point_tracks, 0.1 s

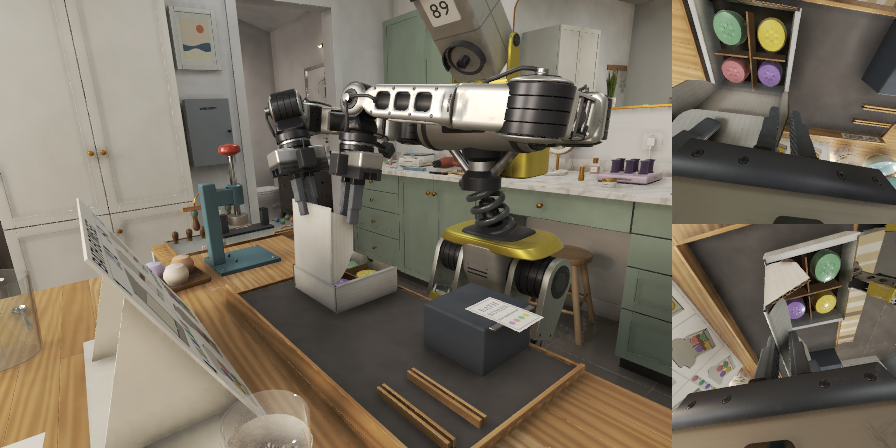R -55 -32 786, 22 98 1, 82 -19 55, 14. L 24 -14 730, -11 98 16, 48 19 -86, 16. Base. Camera 363, -6 -97 -25
0: (294.9, 149.0, 0.784)
1: (300.5, 208.7, 0.776)
2: (314.8, 205.9, 0.795)
10: (355.3, 150.9, 0.711)
11: (352.8, 217.3, 0.715)
12: (343.2, 213.9, 0.746)
base: (0.000, 0.000, 0.000)

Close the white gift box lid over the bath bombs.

0: (294.8, 149.2, 0.783)
1: (300.8, 208.9, 0.777)
2: (314.4, 206.2, 0.795)
10: (355.4, 141.6, 0.706)
11: (352.9, 208.6, 0.709)
12: (343.4, 205.6, 0.740)
